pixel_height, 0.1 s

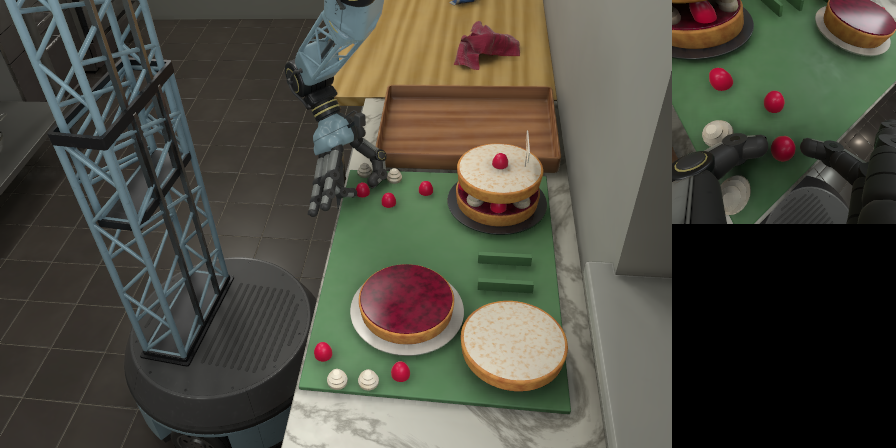R -16 931 1143, 37 74 -56, -76 -11 -64, 38, tips 0 -31 158, 30 122 159, 0 30 160, -30 120 161. Camera 955, -5 67 74, 100 8 0

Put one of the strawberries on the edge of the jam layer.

R363189025500500500493t500503500i500503497m500495500r500505495
